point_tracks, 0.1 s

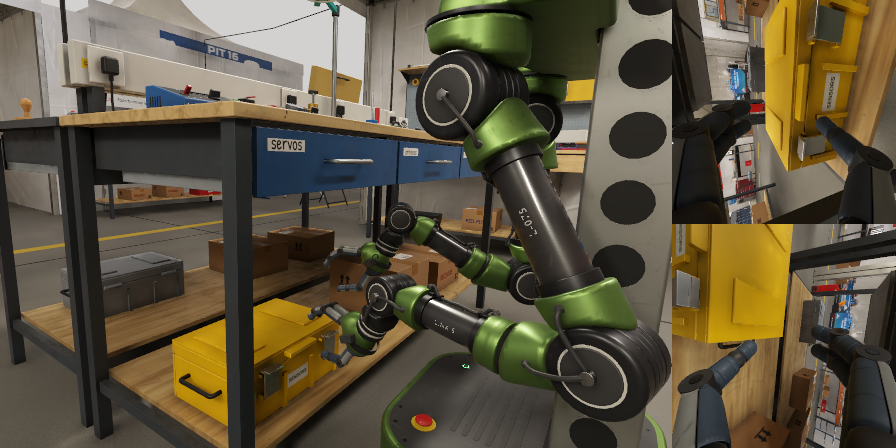R -1 137 1077, -88 40 24, -43 -90 -6, 60, tips 0 -39 145, 12 38 147, -12 38 147. L -31 246 884, -67 21 71, 22 97 -8, 72, tips 0 45 146, 12 -44 147, -12 -44 147. Camera 585, 2 -99 -17
0: (375.0, 256.7, 1.048)
1: (341.0, 286.7, 1.079)
2: (328.5, 260.4, 1.074)
3: (0.000, -0.039, 0.145)
4: (0.012, 0.038, 0.147)
5: (-0.012, 0.038, 0.147)
10: (359.6, 332.6, 0.800)
11: (325.5, 354.2, 0.881)
12: (316.3, 313.1, 0.888)
13: (0.000, 0.045, 0.146)
14: (0.012, -0.044, 0.147)
15: (-0.012, -0.044, 0.147)

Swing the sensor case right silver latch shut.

done
